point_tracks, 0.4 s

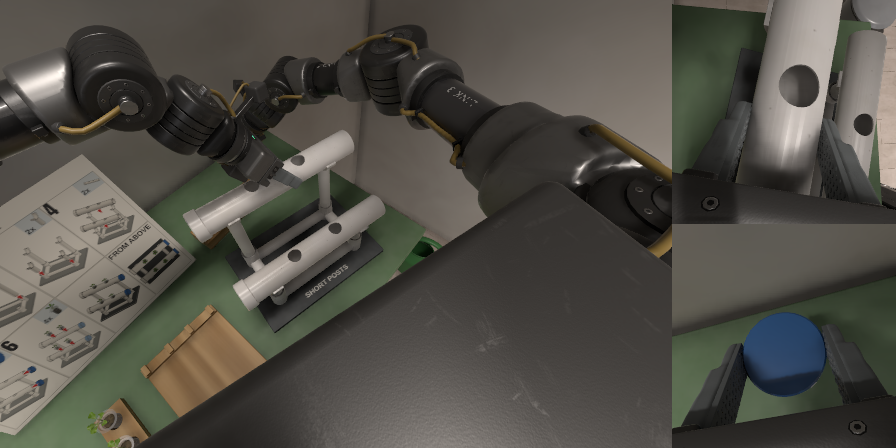R -272 -221 813, -61 17 78, 59 -56 58, 56. L -93 -94 561, 47 20 86, 62 62 -49, 48. Base. Head -33 59. Camera 663, 0 -52 -85
0: (251.3, 121.6, 0.720)
1: (222.5, 146.6, 0.791)
2: (244.6, 135.3, 0.835)
10: (236.1, 144.9, 0.458)
11: (295.1, 182.5, 0.544)
12: (275.3, 162.5, 0.578)
base: (0.000, 0.000, 0.000)
head: (-0.571, 1.024)

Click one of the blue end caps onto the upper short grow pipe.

0: (286.8, 107.0, 0.701)
1: (248.8, 131.3, 0.757)
2: (269.1, 130.0, 0.806)
10: (236.5, 145.6, 0.459)
11: (293.8, 181.6, 0.547)
12: (277.0, 164.5, 0.576)
